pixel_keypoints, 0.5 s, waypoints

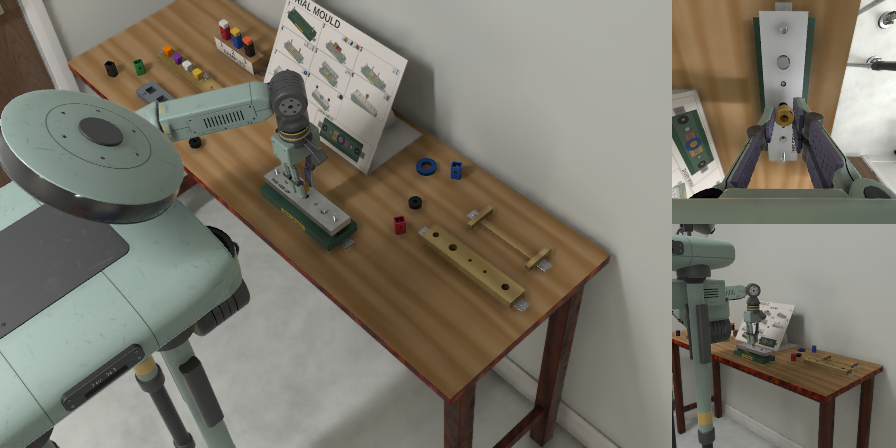R -69 -86 1841, 9 64 76, -75 55 -38, 22. Base. Camera 1437, -9 -64 -76

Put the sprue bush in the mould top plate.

R461379503471435500464443505 B500500500
